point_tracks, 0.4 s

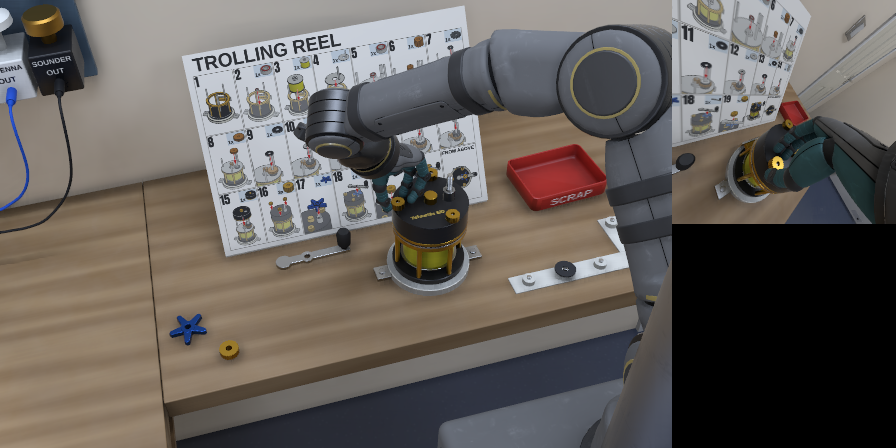R 83 -34 1013, 4 71 71, 78 -46 42, 22, tips 13 22 105, 21 56 105, 5 57 106. Base. Camera 1658, -6 -71 -70
0: (398.6, 126.3, 0.928)
1: (385.0, 205.0, 1.005)
2: (408.7, 190.7, 1.022)
3: (0.013, 0.022, 0.105)
4: (0.021, 0.056, 0.105)
5: (0.005, 0.057, 0.106)
base: (0.000, 0.000, 0.000)

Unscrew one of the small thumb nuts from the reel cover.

0: (396.2, 128.2, 0.929)
1: (384.8, 200.5, 1.013)
2: (407.8, 198.9, 1.013)
3: (0.013, 0.029, 0.103)
4: (0.020, 0.051, 0.105)
5: (0.005, 0.051, 0.105)
